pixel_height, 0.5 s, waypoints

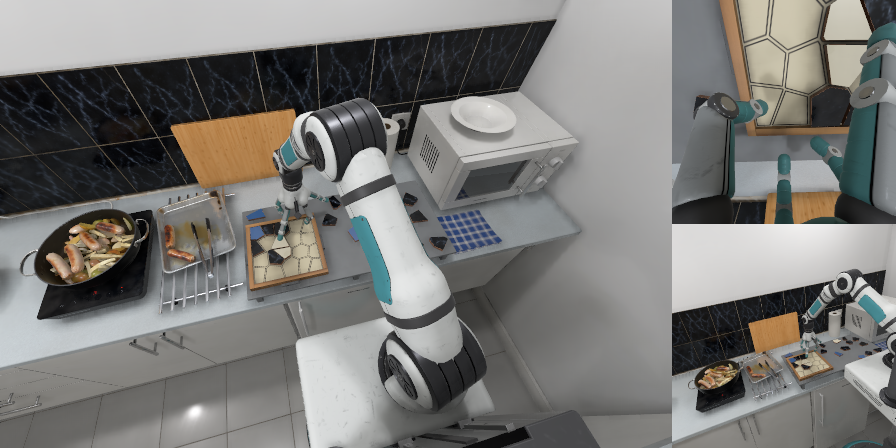R -134 776 603, 0 100 0, -74 0 67, 71, tips 0 -43 146, 113 -37 129, 26 35 147, -25 35 147, -111 -36 131. Base. Camera 898, 0 81 59, 100 0 0

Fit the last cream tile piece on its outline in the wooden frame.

R348193124500514500501t500500500i500500500m500500500r500500500l497499497 B500500500
